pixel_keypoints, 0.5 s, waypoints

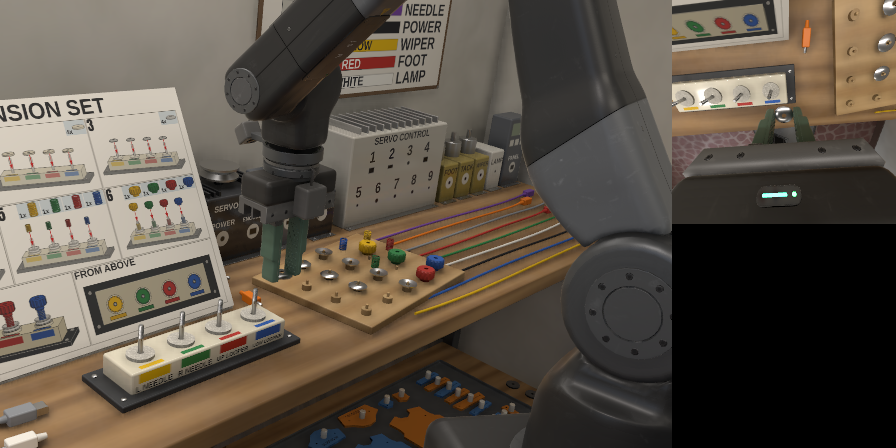R -64 52 970, -11 93 35, 68 -19 71, 26. Base. Camera 492, 11 -93 -34

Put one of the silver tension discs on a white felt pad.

R334448387316611394343599389 B500500500
